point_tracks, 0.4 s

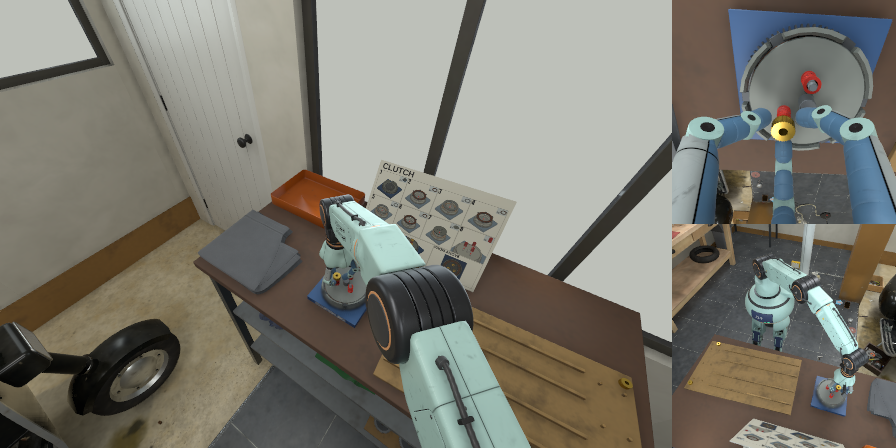R 3 152 832, -1 72 70, 49 61 -62, 27, tips 0 -22 146, 19 11 146, -19 10 146. Base. Camera 776, 0 -72 -70
0: (336.5, 248.2, 0.748)
1: (332.2, 269.2, 0.847)
2: (340.1, 281.0, 0.817)
3: (0.000, -0.022, 0.146)
4: (0.019, 0.011, 0.146)
5: (-0.019, 0.010, 0.146)
base: (0.000, 0.000, 0.000)

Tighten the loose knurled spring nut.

0: (336.5, 246.9, 0.746)
1: (328.7, 270.5, 0.838)
2: (343.7, 277.5, 0.821)
3: (0.000, -0.023, 0.146)
5: (-0.020, 0.011, 0.146)
